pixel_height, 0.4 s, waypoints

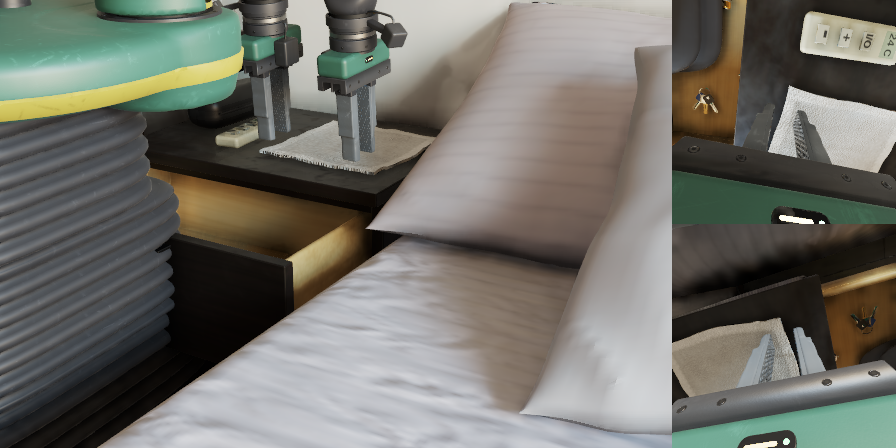R 28 371 1239, 5 100 7, -57 9 -81, 28. L -96 364 1322, 4 100 7, 55 -8 83, 28. Base. Camera 570, 0 37 93, 100 1 0

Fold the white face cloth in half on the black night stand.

R358146199500500500500 L274131199500502499500
